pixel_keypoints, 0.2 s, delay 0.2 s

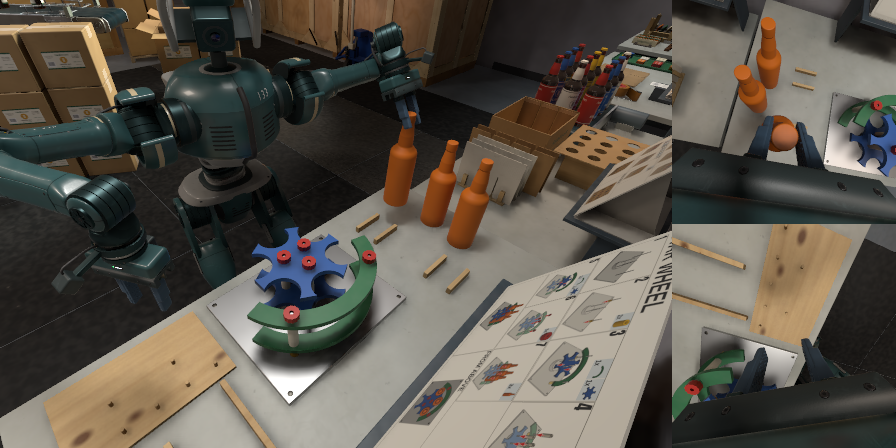R -322 129 613, -4 75 66, -97 -19 16, 48. L 198 -267 927, 34 90 29, -70 45 -55, 30. Base. Camera 724, 3 -76 -65

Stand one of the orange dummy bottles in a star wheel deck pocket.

R289537500332616500297603500 L547266408556346414562344394
